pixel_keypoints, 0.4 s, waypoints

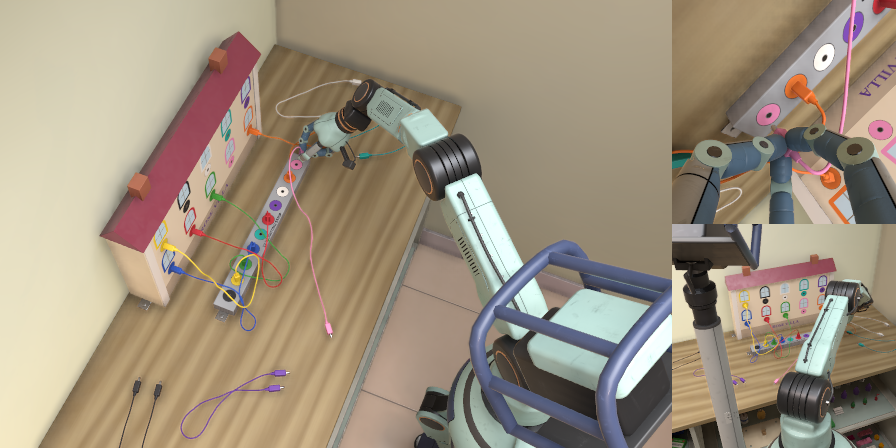R -76 -172 1863, -63 39 67, -77 -34 -54, 3, tips 0 -6 143, 11 3 144, -10 3 144. Base. Camera 2420, 4 -49 -87

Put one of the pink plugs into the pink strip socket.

R497359506473398508460389503t500505497i463493472m538492468 B500500500
